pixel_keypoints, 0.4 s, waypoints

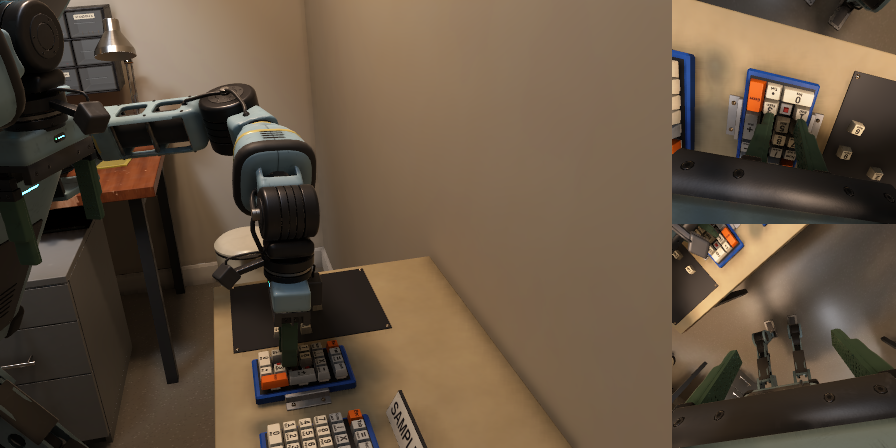R -306 6 694, 6 91 40, -21 40 -89, 110. L -68 178 868, -3 93 38, -18 -38 91, 26. Base. Camera 546, -6 -91 -40

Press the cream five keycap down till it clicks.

L451573500450672503453703497 B500501500
